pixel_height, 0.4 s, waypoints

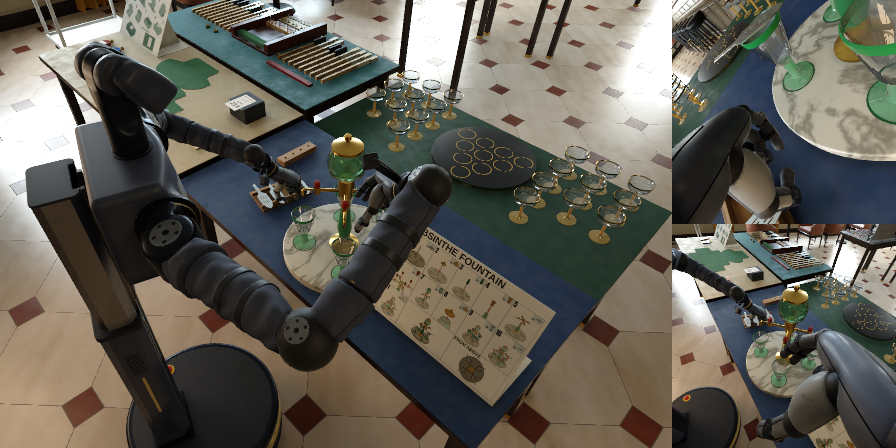R 64 671 729, -50 87 6, 11 0 99, 80, tips 15 -1 125, 24 94 125, 6 94 125, -10 41 66, -22 39 59. L -136 1117 1257, 0 100 0, -97 0 -23, 12, tips 18 -27 107, 18 -66 108, 6 -43 74, -10 -40 66, -22 -39 59. Base. Camera 1193, 1 70 72, 100 -2 0

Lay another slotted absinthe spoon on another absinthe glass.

R361208520500500501501t499500500i500500500m500500500r500500500l500500500 L290199074500501500499t500500500i500500500m500500500r500500500l500500499 B526502605
